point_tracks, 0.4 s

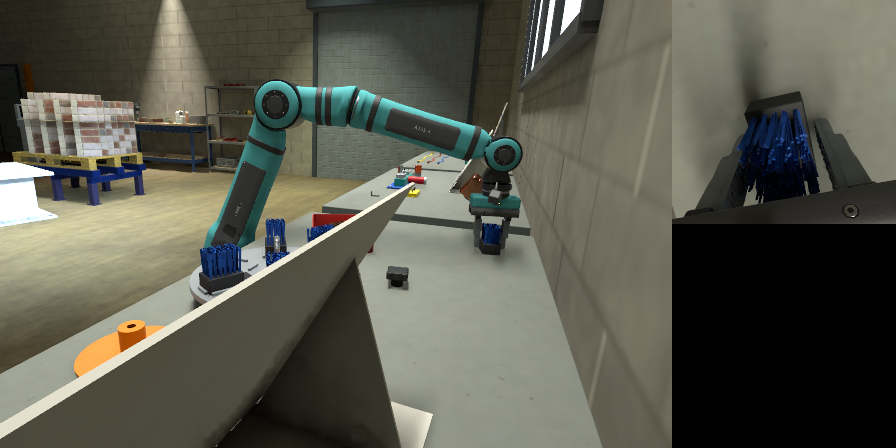R 388 47 1040, -2 97 26, -99 -6 14, 51. Camera 331, 2 -96 -26
0: (494.3, 195.0, 1.009)
1: (503.0, 242.6, 1.035)
2: (473.7, 240.6, 1.045)

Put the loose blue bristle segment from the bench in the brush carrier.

0: (494.7, 192.0, 1.007)
1: (498.9, 239.4, 1.035)
2: (478.7, 238.1, 1.042)
